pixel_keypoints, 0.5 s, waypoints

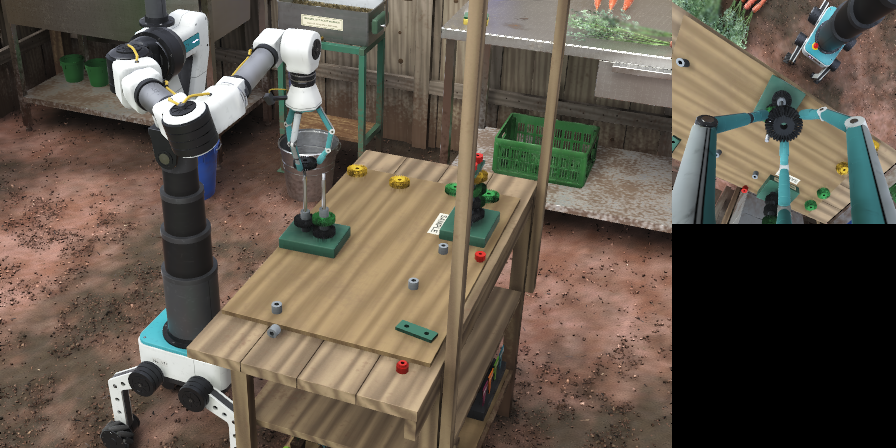R -75 -153 2348, 1 86 51, 36 -48 80, 52, tips 0 -33 199, 28 16 199, -27 16 199. Base. Camera 1290, 0 -86 -51

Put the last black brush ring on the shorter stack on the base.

R466341499463415501472402496t500515497i480488494m519488494 B500500500
